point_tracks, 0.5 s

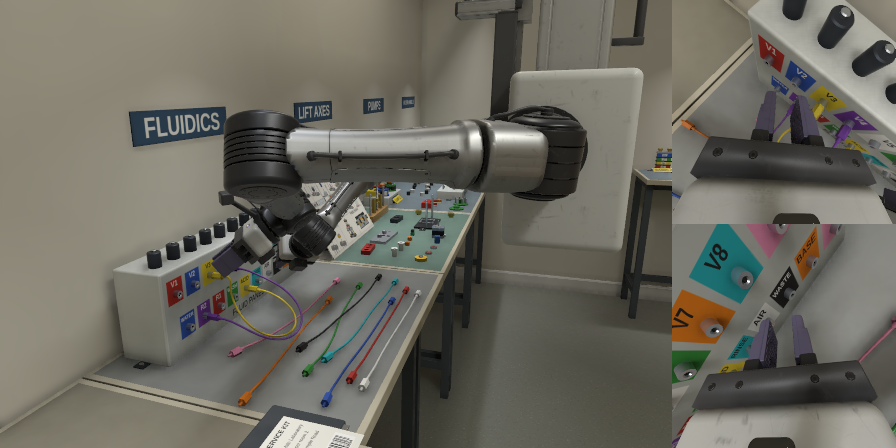R -125 91 1259, -45 39 80, 89 10 45, 22. L -220 78 975, -78 63 2, -17 -24 96, 22. Base. Camera 494, -2 -97 -25
0: (304.2, 242.2, 1.162)
1: (277.2, 258.7, 1.250)
2: (292.8, 259.9, 1.268)
10: (269.7, 224.4, 0.973)
11: (222.3, 259.8, 0.995)
12: (221.4, 266.5, 0.956)
base: (0.000, 0.000, 0.000)

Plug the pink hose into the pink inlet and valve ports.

0: (306.3, 241.5, 1.215)
1: (299.9, 255.7, 1.329)
2: (321.2, 257.4, 1.325)
10: (267.7, 237.3, 0.994)
11: (219.0, 277.5, 0.984)
12: (229.5, 285.9, 0.939)
